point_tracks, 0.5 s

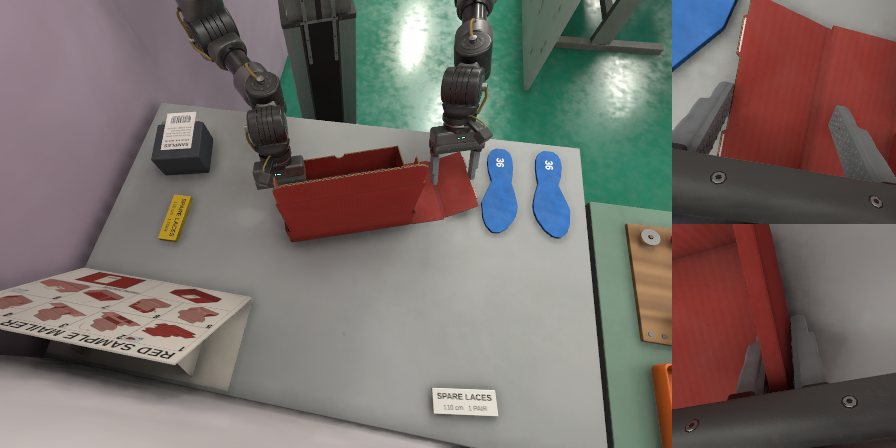R -114 -43 871, 12 76 64, -99 15 1, 13. L 278 -114 858, 10 80 59, -99 13 -2, 78. Base. Camera 798, -6 -40 -92
0: (276.7, 162.2, 0.794)
1: (294.4, 204.3, 0.871)
2: (281.0, 206.3, 0.871)
10: (457.1, 126.6, 0.787)
11: (431.5, 177.8, 0.857)
12: (472.2, 172.4, 0.859)
base: (0.000, 0.000, 0.000)

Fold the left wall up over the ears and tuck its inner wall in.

0: (277.9, 166.1, 0.812)
1: (294.7, 208.2, 0.886)
2: (281.5, 210.1, 0.886)
10: (444.7, 121.6, 0.781)
11: (432.7, 174.1, 0.841)
12: (449.8, 172.2, 0.842)
base: (0.000, 0.000, -0.001)
